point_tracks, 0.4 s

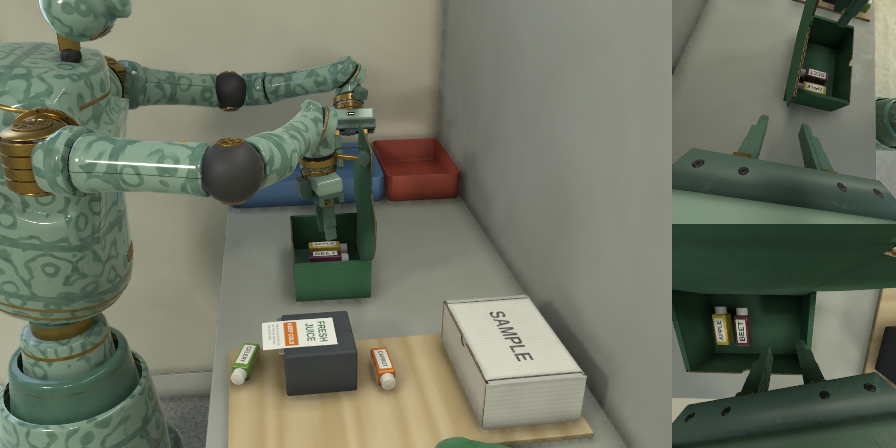R -17 9 1371, 10 89 44, 33 39 -86, 34. L 38 -138 1614, 6 98 -18, -100 5 -8, 44. Base. Camera 714, -1 -91 -42
0: (319.1, 169.7, 1.318)
1: (321.7, 222.4, 1.394)
2: (330.6, 233.4, 1.348)
10: (348.1, 110.7, 1.636)
11: (337.6, 162.1, 1.612)
12: (365.7, 160.9, 1.617)
base: (0.000, 0.000, 0.000)

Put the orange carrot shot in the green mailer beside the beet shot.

0: (325.6, 192.8, 1.198)
1: (323.0, 249.7, 1.272)
2: (342.7, 259.8, 1.235)
10: (347.9, 110.5, 1.636)
11: (337.5, 161.9, 1.612)
12: (365.5, 160.7, 1.618)
